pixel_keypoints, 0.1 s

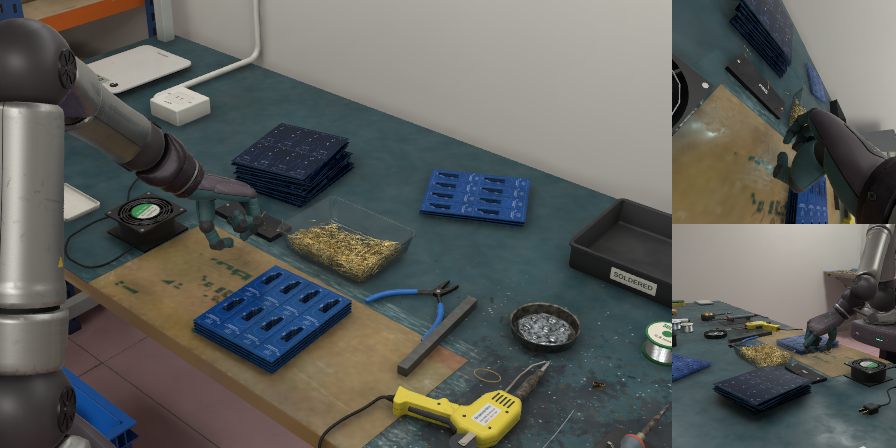R -147 33 1450, 26 92 30, 75 -38 54, 5, tips 17 32 107, 18 62 108, 6 44 74, -10 41 66, -21 39 60. Base. Camera 821, -1 -85 -53

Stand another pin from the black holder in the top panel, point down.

R393389516411502516424492516t500500500i500500500m500500500r500500500l500500500 B500500500
